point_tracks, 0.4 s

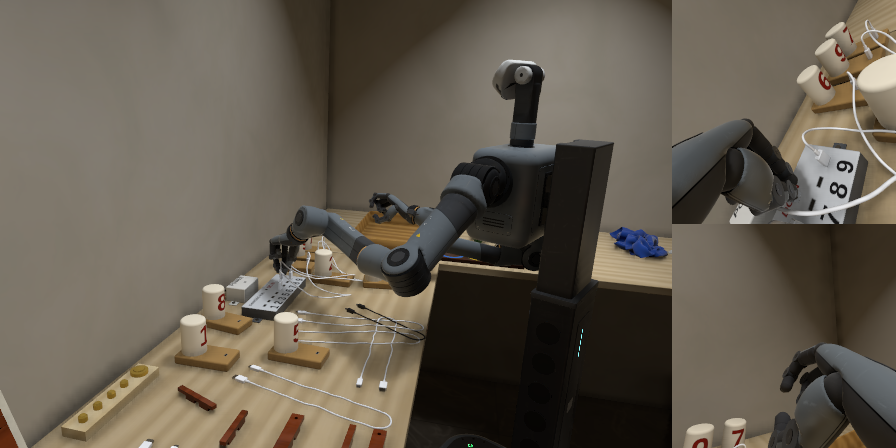R 124 -40 1756, -87 36 34, -17 -86 49, 12, tips 17 26 108, 26 66 109, 6 43 75, -13 40 67. L -158 130 1507, -19 93 32, 61 37 -70, 0, tips 17 -37 124, 24 -48 124, 6 -52 127, -14 -43 56. Base. Camera 607, 3 -96 -26
0: (402.3, 198.2, 1.715)
1: (371.6, 215.2, 1.748)
2: (369.7, 207.5, 1.763)
3: (0.017, 0.026, 0.108)
4: (0.026, 0.066, 0.109)
5: (0.006, 0.043, 0.075)
6: (-0.013, 0.040, 0.067)
10: (288.6, 229.5, 1.469)
11: (283.8, 268.2, 1.500)
12: (280.1, 265.4, 1.514)
13: (0.017, -0.037, 0.124)
14: (0.024, -0.048, 0.124)
15: (0.006, -0.052, 0.127)
16: (-0.014, -0.043, 0.056)
base: (0.000, 0.000, 0.000)

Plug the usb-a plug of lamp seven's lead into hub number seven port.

0: (402.3, 198.2, 1.716)
1: (371.6, 215.3, 1.748)
2: (369.7, 207.5, 1.764)
5: (0.006, 0.044, 0.074)
6: (-0.013, 0.040, 0.066)
10: (293.4, 233.8, 1.470)
11: (286.5, 272.2, 1.500)
12: (283.2, 269.0, 1.515)
13: (0.020, -0.061, 0.115)
14: (0.023, -0.038, 0.120)
15: (0.006, -0.036, 0.118)
16: (-0.013, -0.042, 0.056)
